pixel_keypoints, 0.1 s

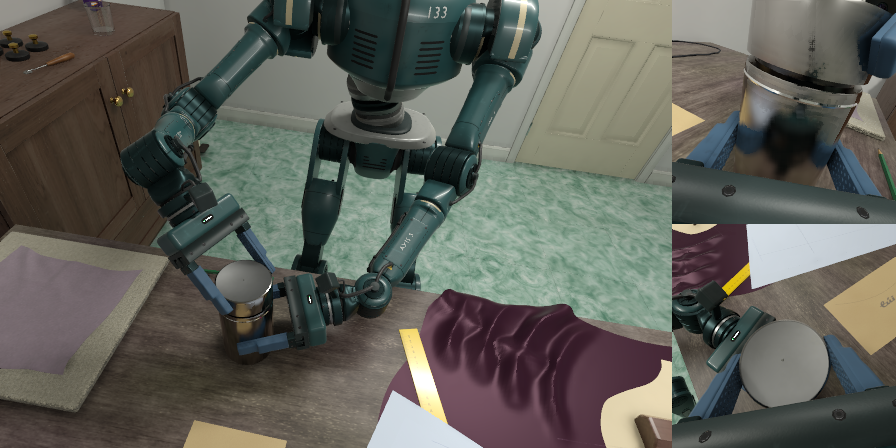R -128 87 583, 54 82 20, -54 52 -66, 79. L -144 153 642, -97 17 -17, -24 -66 71, 79. Camera 613, 9 -75 -66

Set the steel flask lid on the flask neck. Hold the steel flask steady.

R374475529435572482379613517 L482622500405612495410683506
